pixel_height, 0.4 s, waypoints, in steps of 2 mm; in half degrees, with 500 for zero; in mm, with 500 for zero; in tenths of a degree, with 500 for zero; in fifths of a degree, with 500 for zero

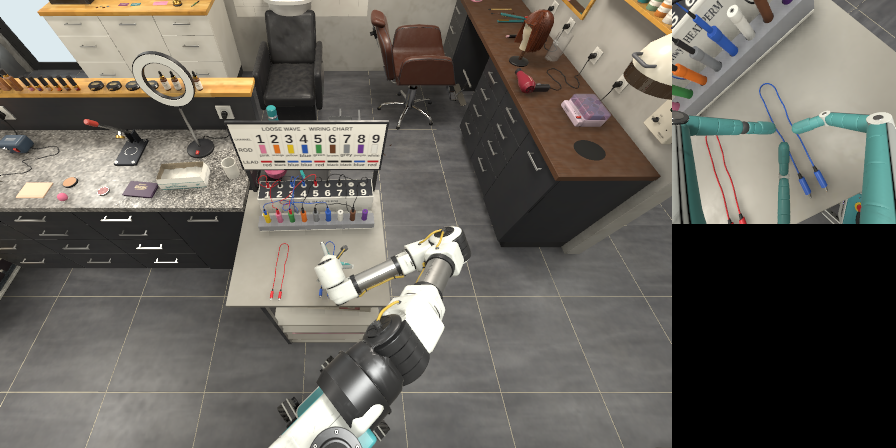R -20 1082 502, 1 85 52, 39 48 -79, 24, tips 0 -19 167, 16 9 168, -16 9 167. Base. Head -42 57. Camera 2044, 0 85 53, 100 0 0

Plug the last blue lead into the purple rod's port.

R329273461487500497501t500500500i499500500m500500500 B500500500 E500500
